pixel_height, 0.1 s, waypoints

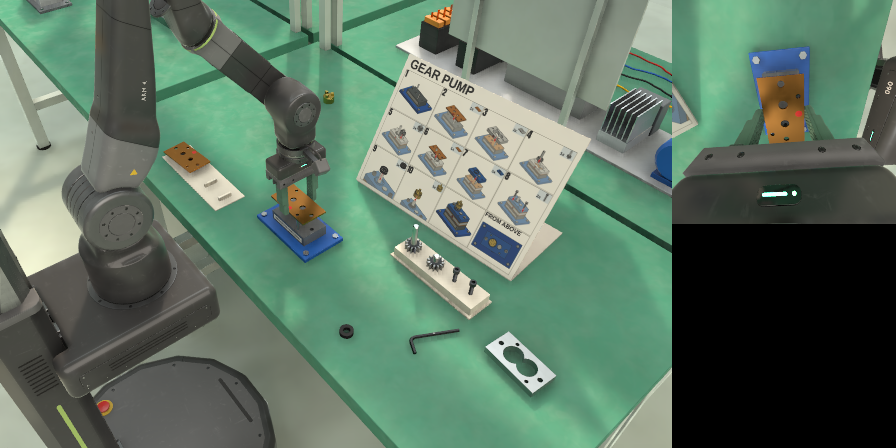R -69 796 885, 0 100 0, -77 0 -63, 58. Base. Camera 879, 1 70 72, 100 -1 0

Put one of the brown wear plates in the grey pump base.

R297202075500501499488 B500500500
